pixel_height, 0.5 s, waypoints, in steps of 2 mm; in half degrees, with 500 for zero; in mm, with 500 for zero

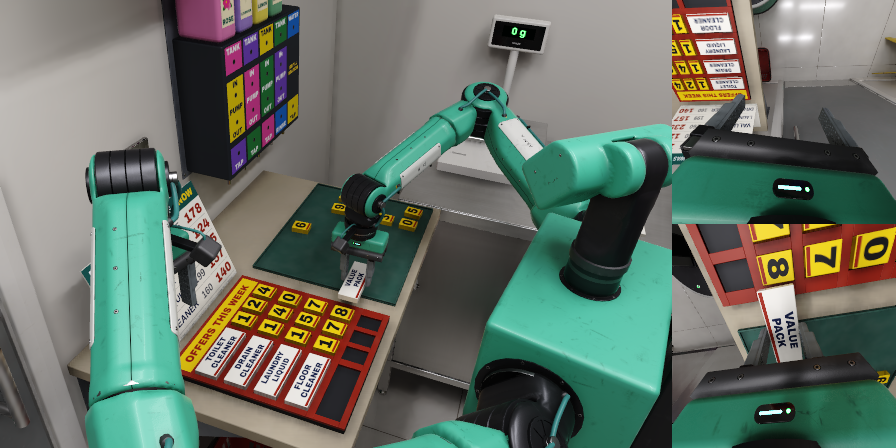R 82 766 938, 0 100 1, -95 -1 32, 43. L -210 519 529, 0 100 0, -52 0 -85, 110. Camera 1730, 3 56 83, 100 -5 0

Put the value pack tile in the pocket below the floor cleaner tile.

R346342480499501500490 L154321605
